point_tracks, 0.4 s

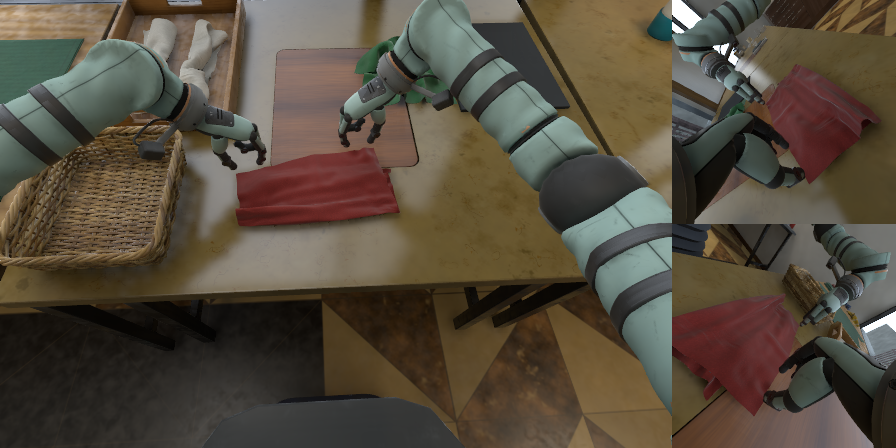R 41 -150 587, -1 48 88, -98 18 -11, 19, tips 13 18 104, 13 61 106, 5 37 62. L -154 -106 563, 0 48 88, -97 21 -11, 20, tips 13 -17 105, 13 -62 105, 5 -37 62. Base. Head -3 46. Camera 482, 1 -48 -88
0: (364.0, 81.2, 0.482)
1: (368.3, 137.4, 0.589)
2: (347.4, 140.7, 0.585)
3: (0.013, 0.018, 0.104)
4: (0.013, 0.061, 0.106)
5: (0.005, 0.037, 0.062)
10: (224.2, 105.3, 0.458)
11: (233.3, 163.2, 0.561)
12: (256.5, 158.9, 0.566)
13: (0.013, -0.017, 0.105)
14: (0.013, -0.062, 0.105)
15: (0.005, -0.037, 0.062)
base: (0.000, 0.000, 0.000)
head: (-0.052, 0.801)

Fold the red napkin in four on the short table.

0: (366.2, 87.8, 0.493)
1: (370.1, 141.8, 0.600)
2: (349.5, 145.1, 0.596)
3: (0.013, 0.017, 0.104)
10: (227.2, 111.4, 0.468)
11: (235.9, 166.8, 0.572)
12: (258.3, 162.4, 0.576)
13: (0.013, -0.018, 0.105)
15: (0.005, -0.037, 0.063)
